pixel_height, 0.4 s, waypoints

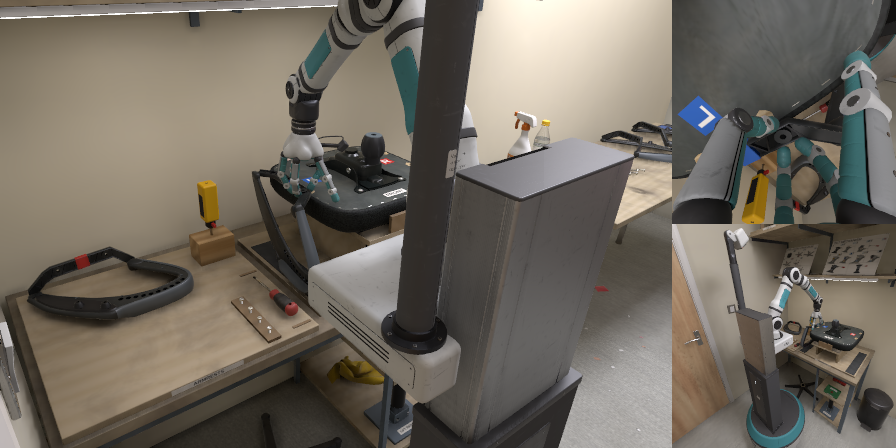R -73 527 1206, -2 100 -2, -80 -3 -60, 30, tips 0 -23 145, 98 -32 141, 12 19 147, -14 18 147, -90 -30 144. Base. Camera 791, 1 46 89, 100 -2 0

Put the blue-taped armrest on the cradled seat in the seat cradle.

R300186263503501495535t500480501i513495489m513514499r490515500l480494487 B500500500
